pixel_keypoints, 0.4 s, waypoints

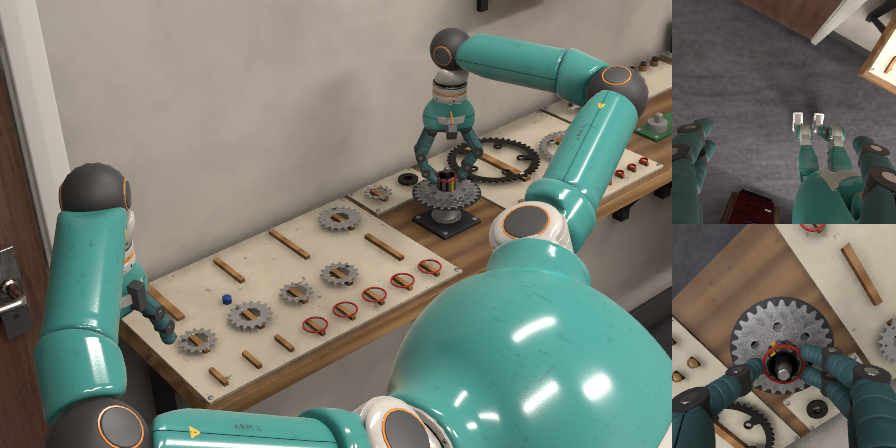R 197 -92 1941, 2 86 52, -100 3 -2, 34, tips 0 -28 145, 12 23 147, -12 23 147. L -241 169 1266, 5 84 53, 50 -48 72, 126, tips 0 75 145, 12 -74 147, -12 -74 147. Base. Camera 1913, -5 -84 -53

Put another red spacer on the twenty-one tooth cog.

R611341504621430503596432504t500499500i500501500m500501500 L277589500 B500500500
